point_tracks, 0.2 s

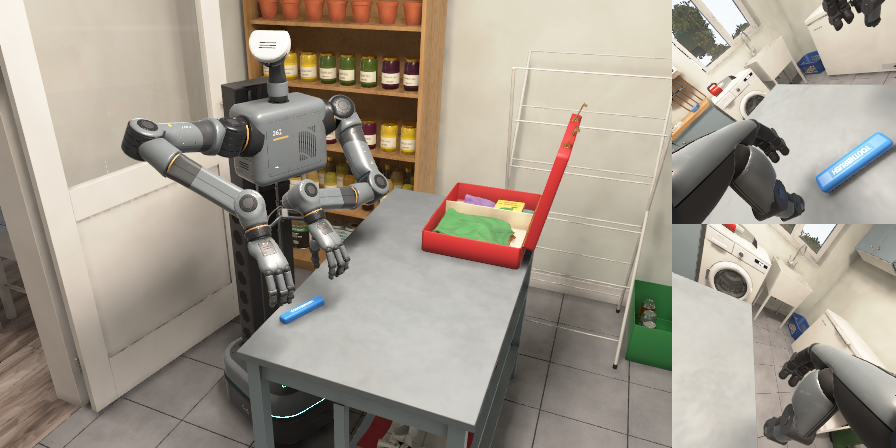R -140 165 1400, 1 90 44, 49 38 -78, 57, tips 17 10 124, 27 83 125, 6 83 125, -16 83 121. L -30 127 1640, 1 90 44, -67 -32 67, 56, tips 17 -10 124, 27 -83 125, 6 -83 124, -16 -84 121. Base. Camera 1748, -2 -90 -44
0: (274.6, 247.5, 1.347)
1: (271.2, 283.6, 1.430)
2: (284.2, 298.4, 1.370)
3: (0.017, 0.010, 0.124)
4: (0.027, 0.083, 0.125)
5: (0.006, 0.083, 0.125)
6: (-0.016, 0.083, 0.121)
10: (323.4, 229.9, 1.588)
11: (315.7, 262.6, 1.666)
12: (333.3, 272.5, 1.614)
13: (0.017, -0.010, 0.124)
14: (0.027, -0.083, 0.125)
15: (0.006, -0.083, 0.124)
16: (-0.016, -0.084, 0.121)
base: (0.000, 0.000, 0.000)

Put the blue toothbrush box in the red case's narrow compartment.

0: (274.6, 247.3, 1.347)
1: (271.2, 283.4, 1.430)
2: (284.2, 298.2, 1.370)
4: (0.027, 0.084, 0.125)
6: (-0.016, 0.084, 0.121)
10: (315.1, 235.5, 1.576)
11: (307.5, 268.3, 1.654)
12: (325.0, 278.4, 1.602)
14: (0.027, -0.084, 0.125)
15: (0.006, -0.082, 0.124)
